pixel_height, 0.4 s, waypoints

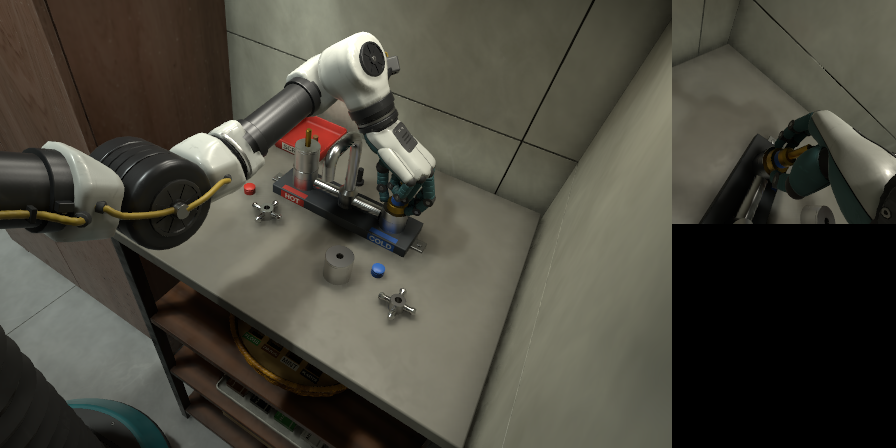R 150 423 497, 1 100 0, 88 -1 -47, 29, tips 13 24 124, 25 67 125, 6 69 126, -10 41 56, -22 42 51. Base. Camera 500, 8 70 71, 99 -11 0

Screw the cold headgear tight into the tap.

R398199077501443501510t502495500i499506500m500504500r500499506l500498504 B500500500
